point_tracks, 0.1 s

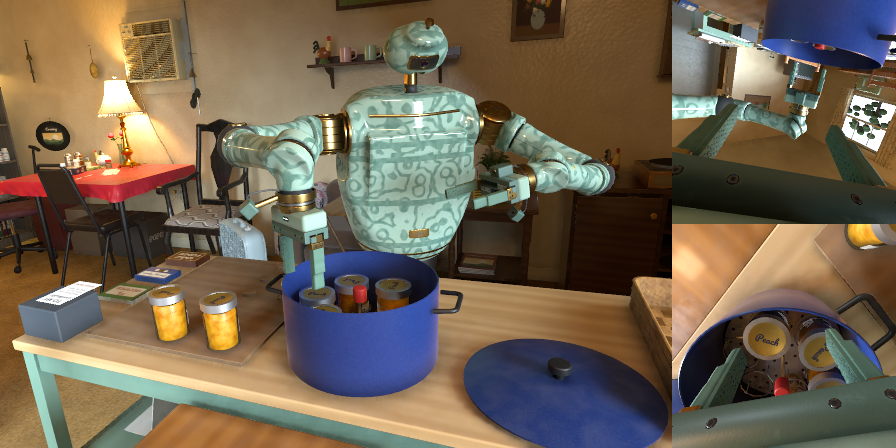R -59 88 836, 6 96 28, -59 -19 79, 86. L 267 -55 982, -94 28 -20, 27 25 -93, 96. Base. Camera 1282, -5 -96 -28
0: (296.3, 207.4, 0.803)
1: (318.6, 281.3, 0.795)
2: (286.8, 264.7, 0.878)
10: (512.1, 181.7, 1.007)
11: (478.1, 202.5, 0.928)
12: (448.8, 191.6, 1.036)
base: (0.000, 0.000, 0.000)

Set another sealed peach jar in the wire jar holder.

0: (261.7, 206.8, 0.826)
1: (280.8, 279.2, 0.816)
2: (257.4, 262.1, 0.904)
10: (511.5, 181.7, 1.007)
11: (477.5, 202.4, 0.928)
12: (448.3, 191.6, 1.036)
base: (0.000, 0.000, 0.001)
